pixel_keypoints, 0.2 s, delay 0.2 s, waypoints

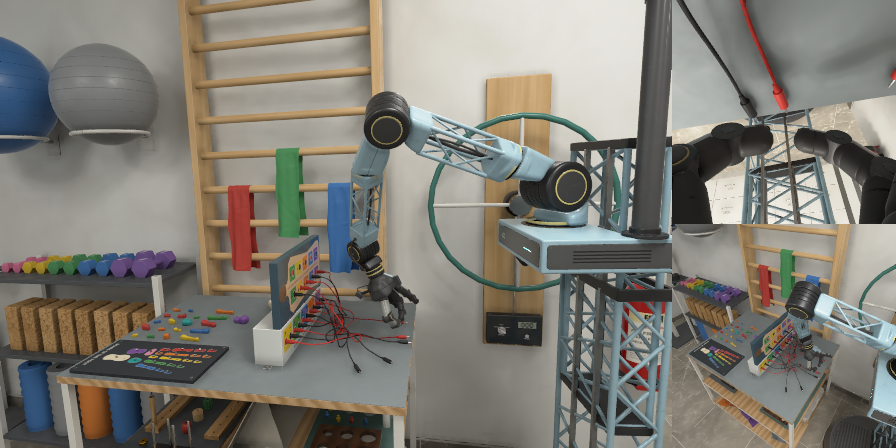R 215 326 1400, 45 89 5, 39 -25 88, 17, tips 0 -22 158, 30 122 159, 0 19 160, -30 125 157. Camera 1394, -4 -99 -15

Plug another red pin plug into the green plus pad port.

R543606509561654508563649501t500500500i500503497m500500500r500500501
